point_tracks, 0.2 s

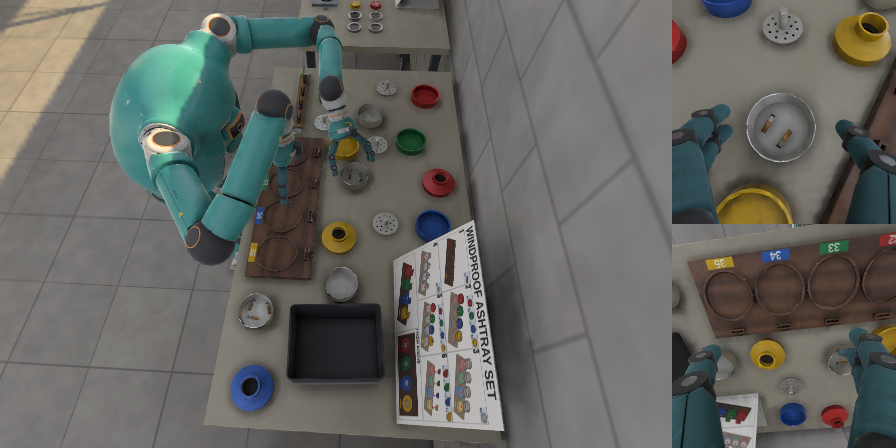R -121 -124 938, 2 47 88, 12 -87 47, 126, tips 0 -75 146, 12 74 147, -12 74 147. L 52 -190 1142, 29 85 44, -89 40 -20, 108, tips 0 63 146, 12 -62 147, -12 -62 147. Base. Camera 992, -1 -47 -88
0: (281.6, 144.5, 0.832)
1: (283.1, 199.0, 0.903)
2: (293.3, 153.2, 0.972)
3: (0.000, -0.075, 0.146)
4: (0.012, 0.074, 0.147)
5: (-0.012, 0.074, 0.147)
10: (341.0, 126.1, 1.090)
11: (333.4, 170.5, 1.129)
12: (369.3, 155.5, 1.155)
13: (0.000, 0.063, 0.146)
14: (0.012, -0.062, 0.147)
15: (-0.012, -0.062, 0.147)
base: (0.000, 0.000, 0.000)

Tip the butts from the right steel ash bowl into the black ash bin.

0: (281.6, 144.5, 0.832)
1: (283.0, 199.0, 0.903)
2: (293.3, 153.2, 0.972)
10: (341.1, 125.9, 1.090)
11: (333.5, 170.4, 1.129)
12: (369.7, 155.2, 1.155)
13: (0.000, 0.064, 0.146)
14: (0.012, -0.063, 0.147)
15: (-0.012, -0.063, 0.147)
